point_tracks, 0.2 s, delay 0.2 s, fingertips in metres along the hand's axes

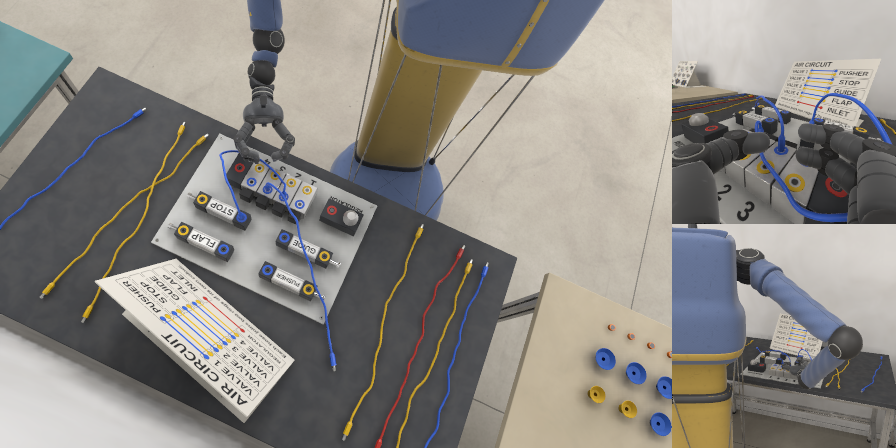R -192 -174 1249, 7 97 -23, -99 5 -12, 31, tips 0 -28 159, 15 25 160, -15 25 160. Base. Camera 1251, 10 -32 -94
0: (262.6, 118.6, 1.276)
1: (273.7, 158.9, 1.252)
2: (254.8, 159.4, 1.246)
3 thumb: (0.000, -0.028, 0.159)
4 index: (0.015, 0.025, 0.160)
5 middle: (-0.015, 0.025, 0.160)
base: (0.000, 0.000, 0.000)

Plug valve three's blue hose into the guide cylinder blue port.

0: (272.3, 112.9, 1.279)
1: (275.0, 153.1, 1.243)
2: (253.2, 149.6, 1.242)
3 thumb: (0.000, -0.032, 0.159)
4 index: (0.015, 0.030, 0.160)
5 middle: (-0.015, 0.030, 0.160)
